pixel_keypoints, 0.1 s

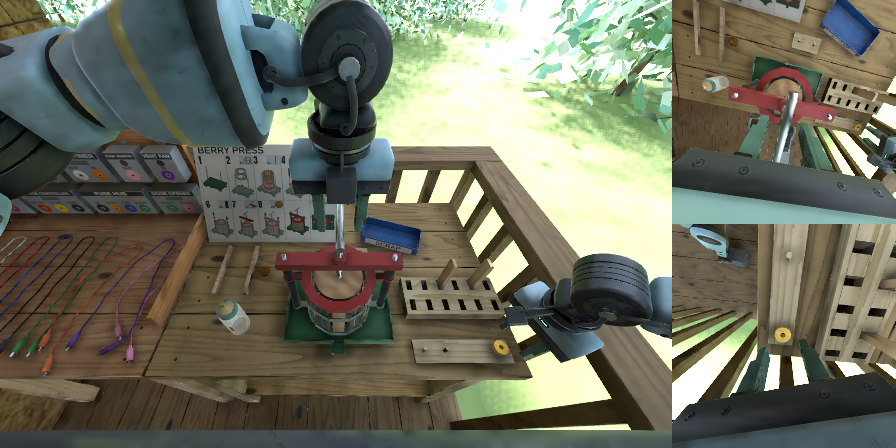R 357 224 473, -1 66 75, -32 -71 63, 42. L 6 -3 353, 0 67 75, 100 0 0, 43. Base. Head 0 48. Camera 589, 0 -67 -75

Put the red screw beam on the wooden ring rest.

R722633500692692500667645500 L504406547 B500500500
